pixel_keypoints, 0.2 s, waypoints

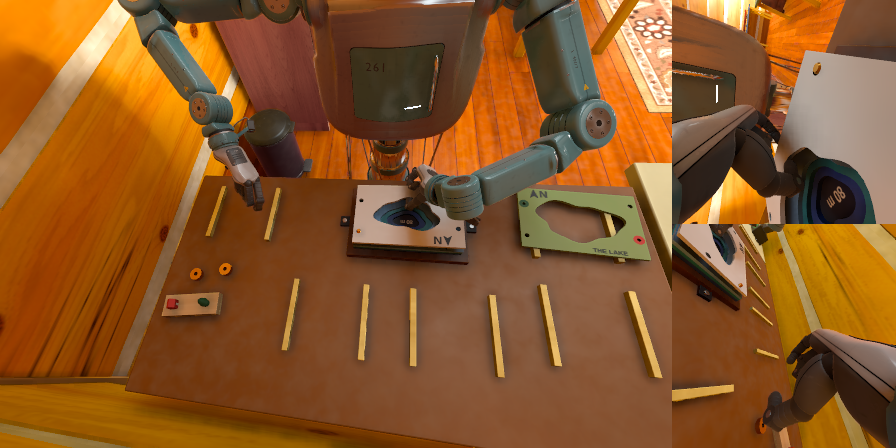R -203 -46 711, -4 80 60, 61 50 -62, 32, tips 16 14 109, 16 80 109, 6 44 74. L 180 -79 773, -43 31 85, -14 90 -40, 19, tips 18 -23 107, 17 -69 108, 6 -45 63. Base. Camera 722, -12 -45 -89

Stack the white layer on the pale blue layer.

R407400500408461503420479497t500500500i500500500m500500500 L601423503568460507568449499t499490497i502513494m500500500 B500500500
